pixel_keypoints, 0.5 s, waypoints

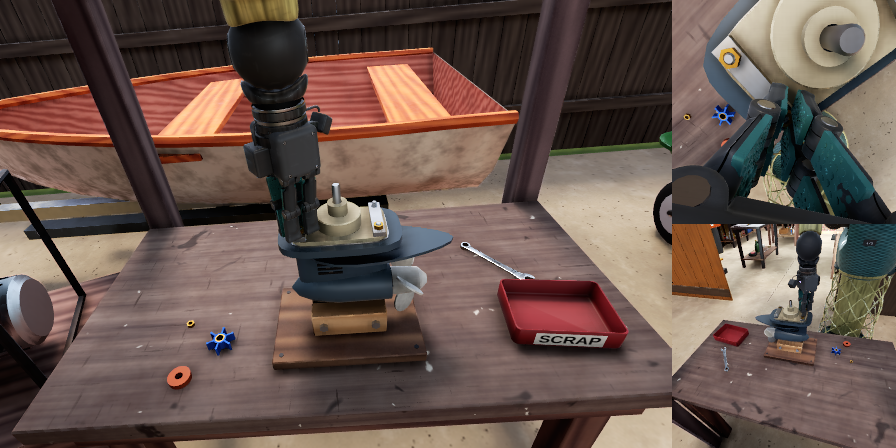R -54 -1 537, 8 82 56, 57 42 -70, 7. Base. Camera 553, -7 -82 -56

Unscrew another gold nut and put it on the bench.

R449379501455499481468496520 B500500500
